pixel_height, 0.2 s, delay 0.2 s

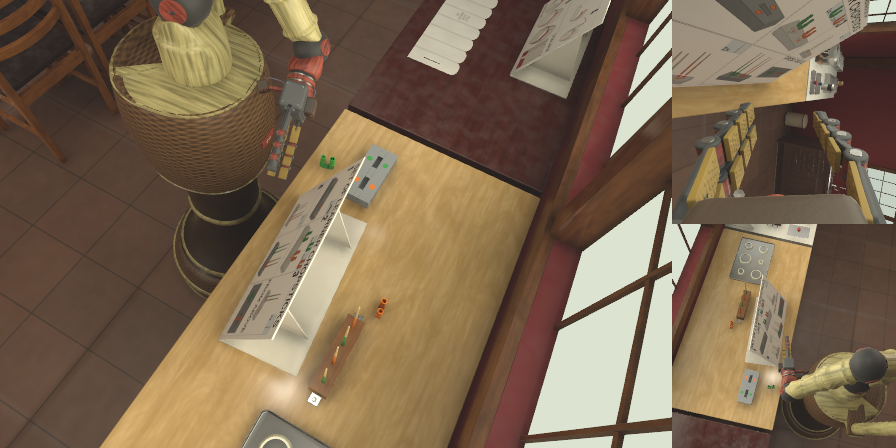R -76 808 573, -24 41 -88, -8 -91 -41, 64. Base. Camera 1021, 6 88 47, 100 -7 0

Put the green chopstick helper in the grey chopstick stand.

R295151191496524449500 B500500500
